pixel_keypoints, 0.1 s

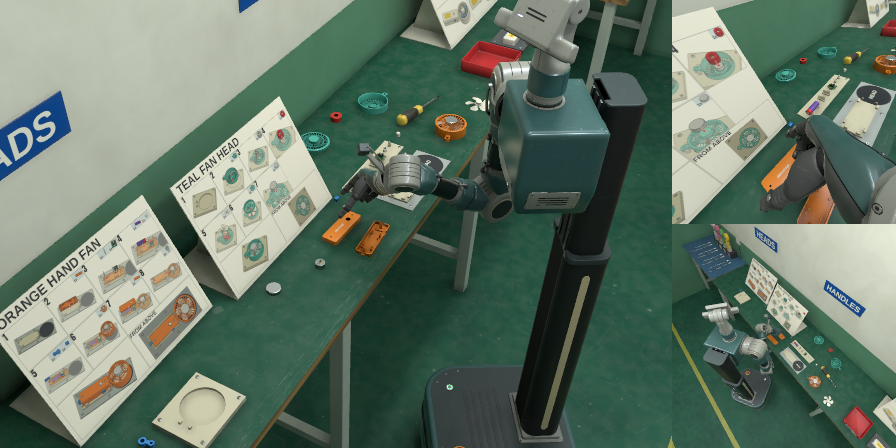R 18 -55 1942, -66 61 43, 7 -52 85, 67, tips 15 -10 123, 15 99 126, 6 44 74, -10 40 66, -22 39 60. Base. Camera 1337, 0 -75 -66

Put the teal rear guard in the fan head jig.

R539399515501455521511427521t500500500i500504498m500500500r500500500l500500500 B500500500
